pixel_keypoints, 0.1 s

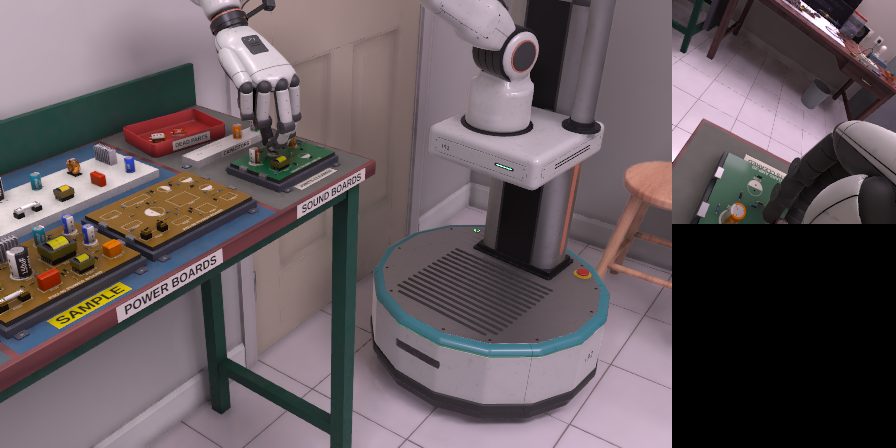R -110 -152 1323, 1 88 47, 66 35 -67, 7, tips 21 51 176, 34 79 178, 8 80 177, -14 61 80, -31 60 72. Camera 1377, 1 -88 -48

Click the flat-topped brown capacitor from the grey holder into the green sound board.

R434275502433371500440375504t502519494i498489496m500491496r499501499l501500500
